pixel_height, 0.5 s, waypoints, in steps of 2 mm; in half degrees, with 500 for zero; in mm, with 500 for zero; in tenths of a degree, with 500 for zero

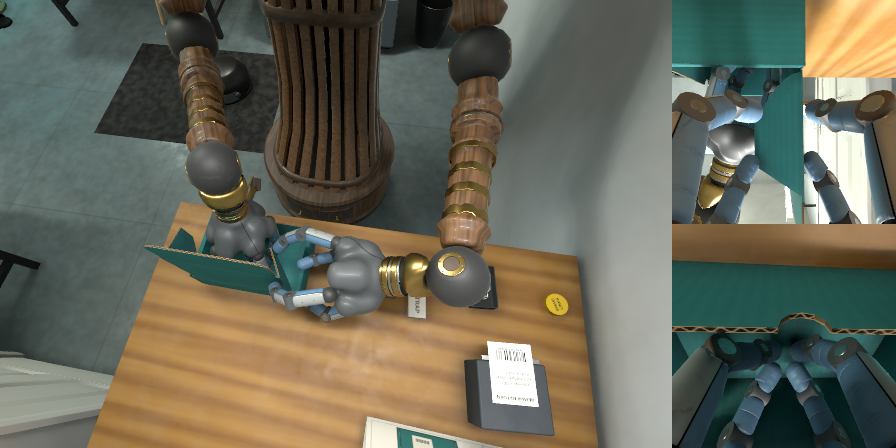R -202 706 200, 1 96 -28, 61 -23 -76, 15, tips 0 -17 178, 19 4 180, 0 17 179, -17 0 179. L -99 581 145, -88 47 13, 22 63 -75, 76, tips 0 42 179, 42 0 178, 0 -54 182, -42 0 179. Base. Camera 1531, -3 92 39, 100 4 0

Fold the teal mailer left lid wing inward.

R258265405501500500514t500486507i506493503m500500500r499500500 L292276474499499500490t500500500i500500500m498511497r500500500 B500500500
